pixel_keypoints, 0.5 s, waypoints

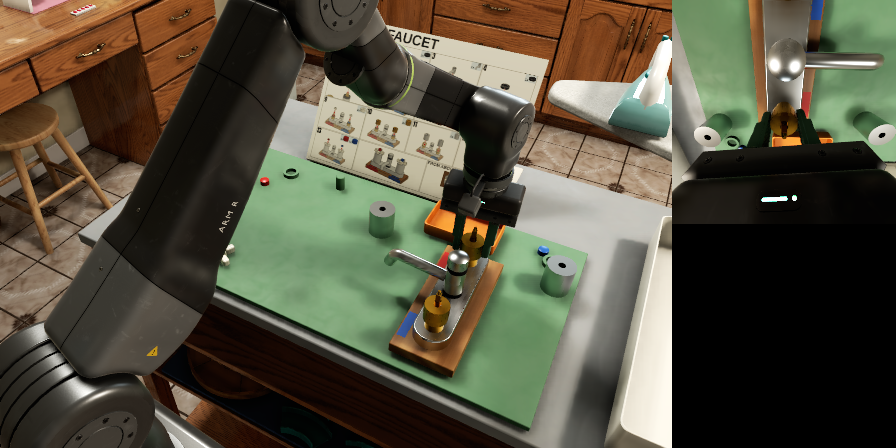R 215 33 905, 0 75 66, -92 -26 29, 35. Base. Camera 715, 0 -75 -66

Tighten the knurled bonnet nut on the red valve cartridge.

R647440500655540495613519505 B500500500
